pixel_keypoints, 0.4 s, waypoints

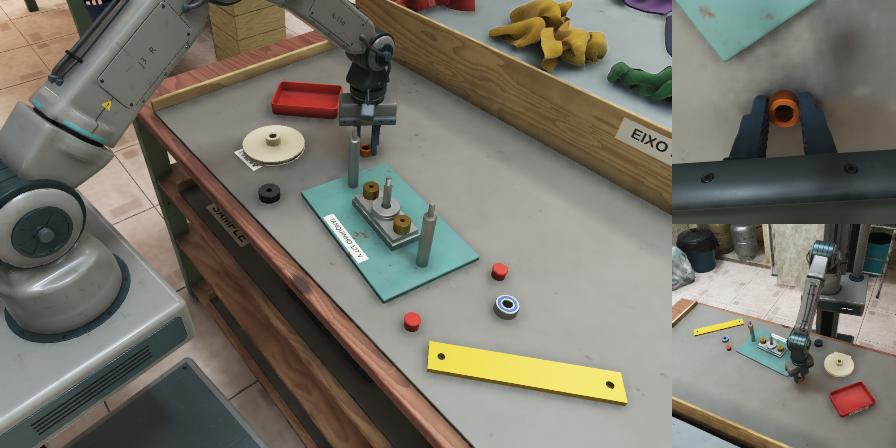R 62 -157 1066, 0 70 71, -100 3 -2, 24. Base. Camera 661, 0 -71 -70

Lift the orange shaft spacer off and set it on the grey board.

R530313502541387502514388501
